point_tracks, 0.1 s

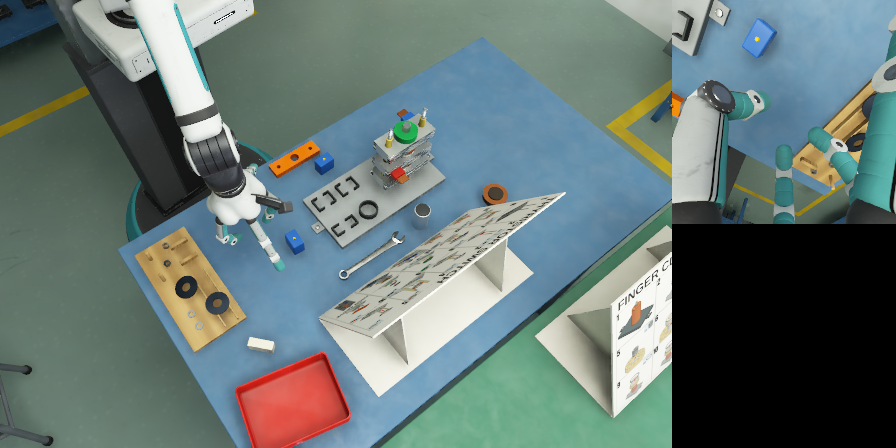R -169 -2 1029, 8 44 90, -96 29 -6, 49, tips 0 -33 146, 113 -37 129, 19 27 147, -19 27 147, -112 -37 130. Base. Camera 1025, 0 -49 -87
0: (232.8, 191.6, 0.921)
1: (265.5, 216.8, 1.031)
2: (231.0, 227.1, 1.027)
3: (0.000, -0.033, 0.146)
4: (0.113, -0.037, 0.129)
5: (0.019, 0.027, 0.147)
6: (-0.019, 0.027, 0.147)
7: (-0.112, -0.037, 0.130)
base: (0.000, 0.000, 0.000)

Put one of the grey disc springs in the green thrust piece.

0: (208.8, 209.5, 0.923)
1: (244.6, 236.8, 1.028)
2: (209.8, 238.5, 1.033)
4: (0.113, -0.036, 0.129)
7: (-0.114, -0.037, 0.128)
